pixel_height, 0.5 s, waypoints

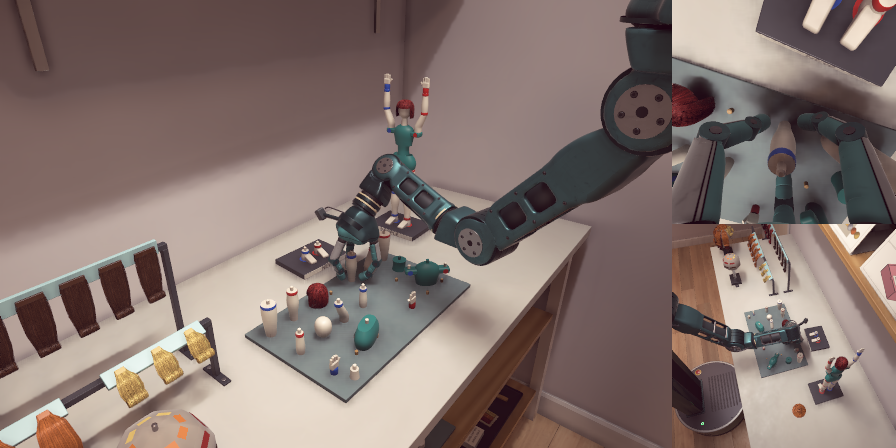R 22 562 911, -13 99 2, 80 10 60, 37, tips 0 -27 153, 23 13 153, -23 13 152. Base. Camera 596, -1 44 90, 100 2 0

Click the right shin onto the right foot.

R350270034500500500464t500518496i481489494m518490494 B500500500
